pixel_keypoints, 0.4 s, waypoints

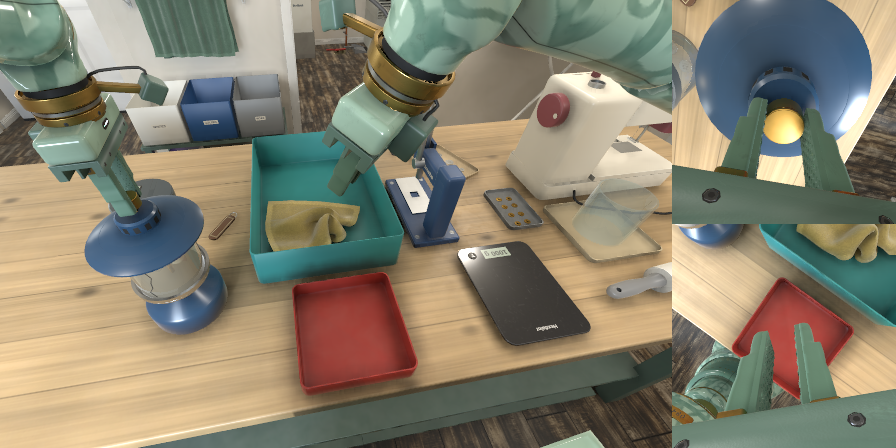R 11 -53 357, -33 49 81, 54 -61 59, 18. L -283 -35 425, 0 70 72, 24 70 -68, 26. Base. Head -14 46. Camera 553, 0 -70 -72

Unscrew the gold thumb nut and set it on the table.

R559298500 L239335497292465522291454476 B500500500
